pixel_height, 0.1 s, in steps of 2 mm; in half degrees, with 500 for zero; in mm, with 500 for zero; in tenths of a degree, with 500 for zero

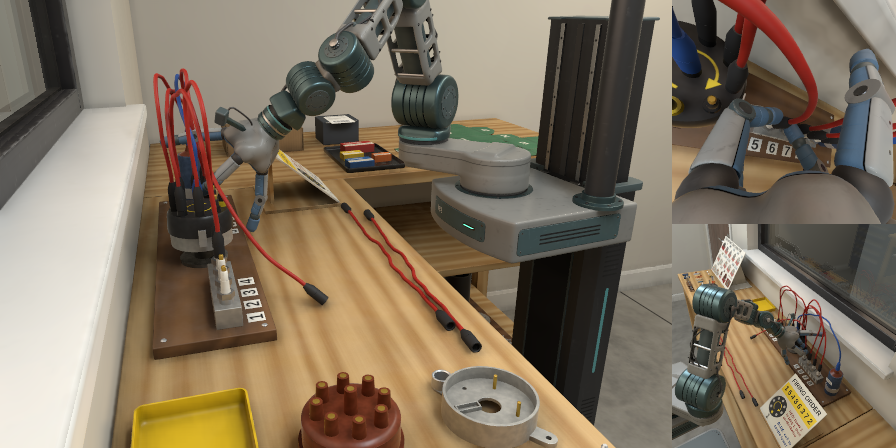R -240 310 1013, -74 67 6, 8 0 100, 9, tips 0 -15 155, 108 0 151, 0 13 155, -108 0 150. Base. Camera 1283, -1 36 93, 100 2 0

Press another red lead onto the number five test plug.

R209191481500500499491t500524484i493500504m500462468r504500503 B500500500
